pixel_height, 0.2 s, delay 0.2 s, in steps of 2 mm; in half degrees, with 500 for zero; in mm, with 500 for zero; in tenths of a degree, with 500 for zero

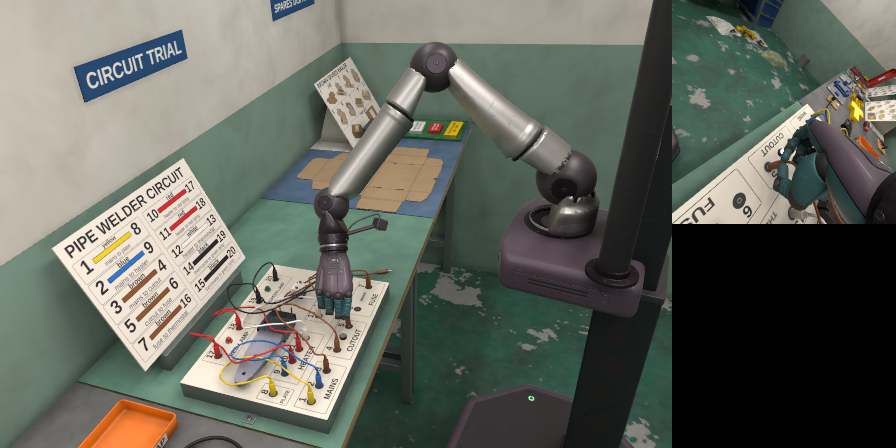R -29 739 890, 0 100 0, 0 0 -100, 0, tips 17 36 107, 19 53 109, 6 44 75, -10 40 66, -22 39 59. Base. Camera 1591, -3 50 87, 100 7 0

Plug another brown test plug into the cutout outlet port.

R347317423t502513492i503487491m500500497r500500497l501500497 B500500500
